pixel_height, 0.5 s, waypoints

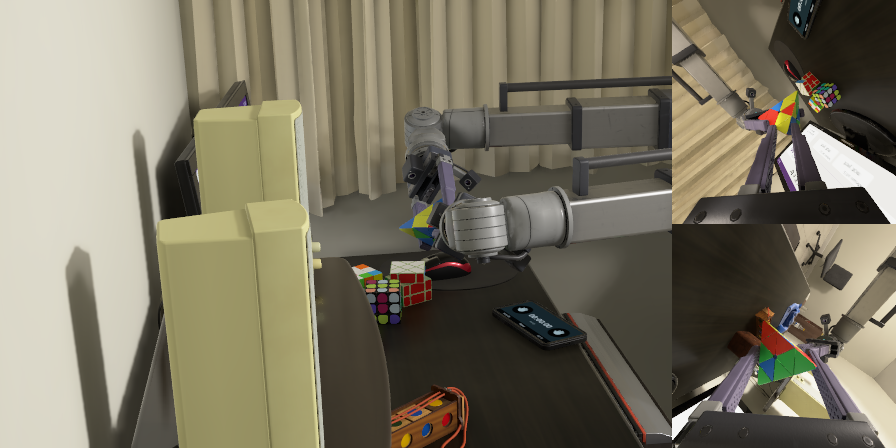R 121 527 1567, 1 36 -93, 45 -83 -32, 69. L 127 511 1510, -10 30 95, -49 82 -31, 20. Camera 726, -2 32 95, 100 5 0

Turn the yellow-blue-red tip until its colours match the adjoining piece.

R437225194502500507494 L447226220503499498512
